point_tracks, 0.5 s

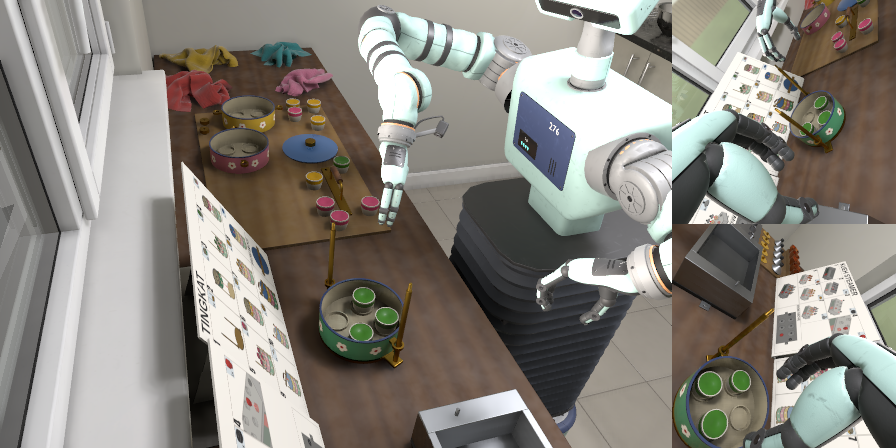R 95 -26 933, -10 79 60, -19 58 -79, 53, tips 13 6 105, 18 72 106, 4 72 106. L 318 116 720, -13 75 65, 86 41 -31, 38, tips 13 -14 104, 18 -65 105, 4 -65 105. Base. Camera 796, 5 -78 -62
0: (400.3, 149.0, 0.861)
1: (390.4, 197.0, 0.962)
2: (386.1, 220.0, 0.905)
3: (0.013, 0.006, 0.105)
4: (0.018, 0.072, 0.106)
5: (0.004, 0.072, 0.106)
10: (607.7, 244.6, 0.642)
11: (588.0, 317.5, 0.711)
12: (546.2, 298.0, 0.729)
13: (0.013, -0.014, 0.104)
14: (0.018, -0.065, 0.105)
15: (0.004, -0.065, 0.105)
base: (0.000, 0.000, 0.000)

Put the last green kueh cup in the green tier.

0: (380.3, 124.9, 0.962)
1: (371.1, 170.7, 1.063)
2: (360.6, 188.0, 1.006)
4: (0.018, 0.073, 0.106)
5: (0.004, 0.071, 0.106)
10: (607.7, 244.6, 0.642)
11: (588.1, 317.6, 0.711)
12: (546.2, 298.1, 0.729)
